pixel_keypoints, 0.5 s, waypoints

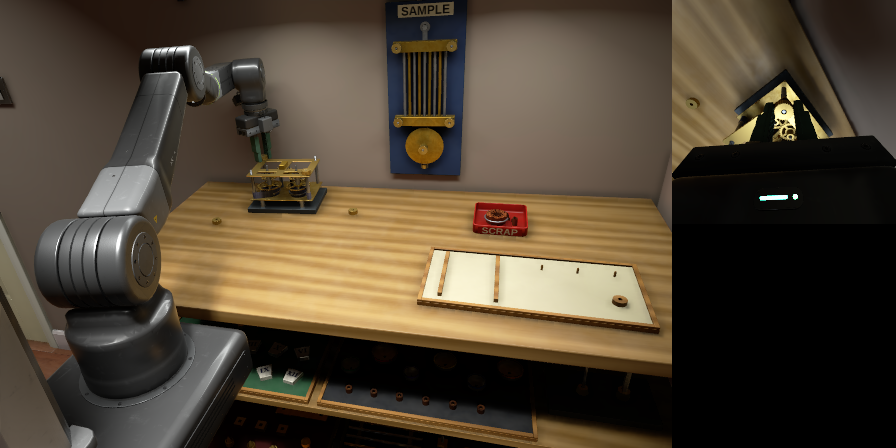R -203 -190 1386, 8 88 47, 69 -39 61, 23. Base. Camera 592, -8 -88 -47

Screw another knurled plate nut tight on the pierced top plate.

R419329497418396494434387499 B500500500
